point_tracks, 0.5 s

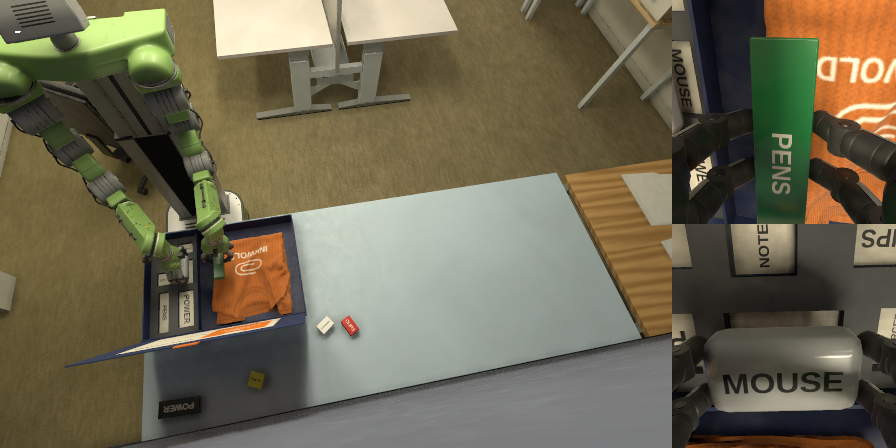R -612 173 1438, -2 43 90, -18 -89 41, 94, tips 18 -56 147, 18 55 147, -18 55 146, -18 -56 147. L -448 124 1391, -17 49 85, 97 -7 24, 31, tips 18 23 146, 18 -24 146, -18 -24 146, -18 23 146. Base. Camera 1459, 2 -42 -91
0: (167.8, 256.4, 1.329)
1: (179.8, 280.7, 1.414)
2: (179.6, 253.4, 1.461)
3: (0.018, -0.056, 0.147)
4: (0.018, 0.055, 0.147)
5: (-0.018, 0.055, 0.146)
6: (-0.018, -0.056, 0.147)
10: (214.1, 241.4, 1.288)
11: (224.5, 254.9, 1.397)
12: (210.5, 256.1, 1.385)
13: (0.018, 0.023, 0.146)
14: (0.018, -0.024, 0.146)
15: (-0.018, -0.024, 0.146)
16: (-0.018, 0.023, 0.146)
base: (0.000, 0.000, 0.000)

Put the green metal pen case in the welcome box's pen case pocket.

0: (170.2, 258.4, 1.348)
1: (181.9, 280.5, 1.436)
2: (181.7, 257.0, 1.478)
3: (0.018, -0.041, 0.147)
4: (0.018, 0.033, 0.147)
5: (-0.018, 0.031, 0.146)
6: (-0.018, -0.032, 0.147)
10: (214.0, 241.4, 1.288)
11: (222.5, 255.1, 1.395)
12: (212.4, 256.0, 1.386)
13: (0.018, 0.011, 0.143)
14: (0.018, -0.008, 0.141)
15: (-0.018, -0.008, 0.141)
16: (-0.018, 0.007, 0.141)
